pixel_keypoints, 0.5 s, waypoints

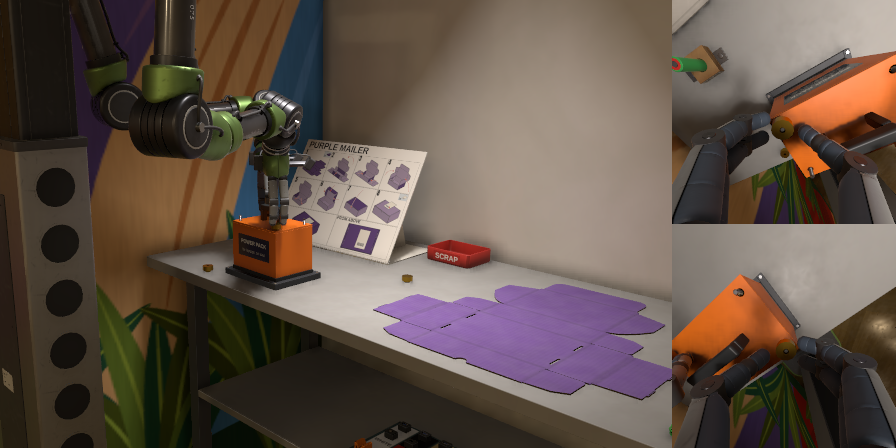R -129 -17 1550, 0 98 22, 21 21 -95, 30, tips 0 -24 146, 12 23 146, -12 23 146. L -162 -40 1693, -1 98 22, 18 22 -96, 31, tips 0 24 146, 12 -23 147, -12 -23 147. Base. Camera 1285, 1 -98 -22

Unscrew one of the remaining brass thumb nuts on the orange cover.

R439412502439490500441496504t500500500i500500500m500500500 L431399500432478503430471499t500501500i500500500m500500500
